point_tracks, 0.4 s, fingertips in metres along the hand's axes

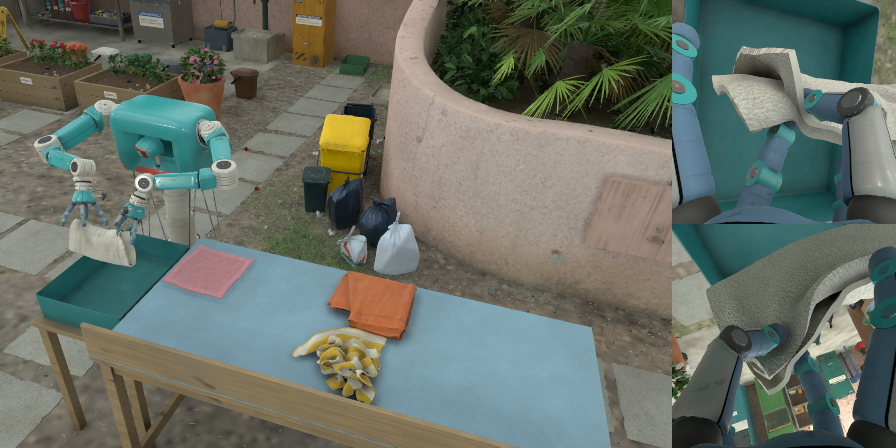R -963 -2 1975, 2 100 0, 31 -1 -95, 4, tips 0 -7 123, 75 0 122, 0 10 124, -76 0 122. L -794 40 1937, -41 91 9, -65 -22 -72, 3, tips 0 20 123, 75 0 122, 0 3 124, -75 0 122. Base. Camera 2095, 5 -84 -54
0: (82.8, 191.1, 1.975)
1: (84.0, 222.5, 1.986)
2: (83.1, 222.4, 1.964)
3 thumb: (0.000, -0.007, 0.123)
4 index: (0.075, 0.000, 0.122)
5 middle: (0.000, 0.010, 0.124)
6 ring: (-0.076, 0.000, 0.122)
10: (135.5, 204.5, 1.926)
11: (120.6, 233.0, 1.928)
12: (126.4, 234.2, 1.945)
13 thumb: (0.000, 0.020, 0.123)
14 index: (0.075, 0.000, 0.122)
15 middle: (0.000, 0.003, 0.124)
16 ring: (-0.075, 0.000, 0.122)
base: (0.000, 0.000, 0.000)

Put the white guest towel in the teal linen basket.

0: (77.2, 199.1, 1.935)
1: (77.1, 231.1, 1.941)
2: (76.3, 231.0, 1.922)
3 thumb: (0.000, 0.015, 0.107)
5 middle: (0.000, -0.025, 0.096)
10: (130.2, 212.1, 1.887)
11: (115.3, 241.6, 1.885)
12: (120.4, 242.7, 1.900)
13 thumb: (0.000, 0.009, 0.118)
15 middle: (0.000, 0.020, 0.114)
